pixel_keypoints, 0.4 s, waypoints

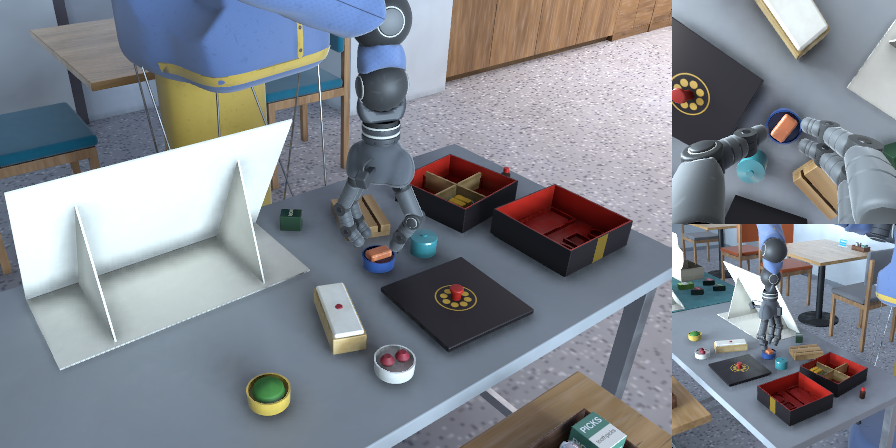R 72 20 1103, 1 86 51, -89 -23 41, 41, tips 0 -33 177, 15 31 178, -15 31 178. Camera 653, 0 -85 -52

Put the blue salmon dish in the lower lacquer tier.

R544434504556534507526520505t500500500i500499500m500499500
